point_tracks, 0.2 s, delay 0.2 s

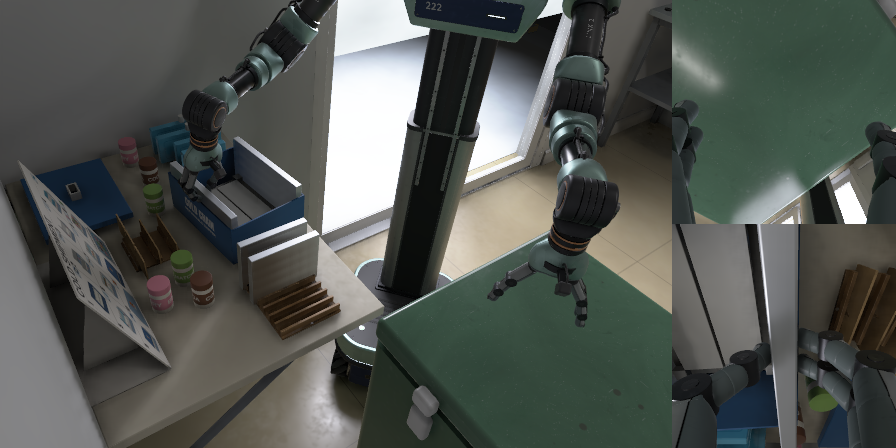R -317 -78 1306, -20 67 72, -73 39 -56, 14, tips 0 -16 145, 12 15 146, -12 15 146. L 353 141 967, -7 75 66, -96 -23 16, 126, tips 0 75 145, 12 -74 147, -12 -74 147. Base. Camera 1806, 7 -75 -66
0: (202.5, 151.9, 1.219)
1: (207.3, 187.7, 1.315)
2: (194.8, 192.9, 1.296)
3: (0.000, -0.016, 0.145)
4: (0.012, 0.015, 0.146)
5: (-0.012, 0.015, 0.146)
10: (559.2, 254.9, 0.888)
11: (494.4, 293.1, 0.979)
12: (579.2, 313.9, 0.956)
13: (0.000, 0.075, 0.145)
14: (0.012, -0.074, 0.147)
15: (-0.012, -0.074, 0.147)
base: (0.000, 0.000, 0.000)

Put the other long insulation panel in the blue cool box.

0: (206.3, 142.4, 1.193)
1: (210.9, 178.5, 1.292)
2: (196.0, 185.9, 1.265)
3: (0.000, -0.021, 0.145)
4: (0.012, 0.020, 0.146)
5: (-0.012, 0.020, 0.146)
10: (558.9, 255.1, 0.888)
11: (494.1, 293.2, 0.979)
12: (578.9, 314.0, 0.956)
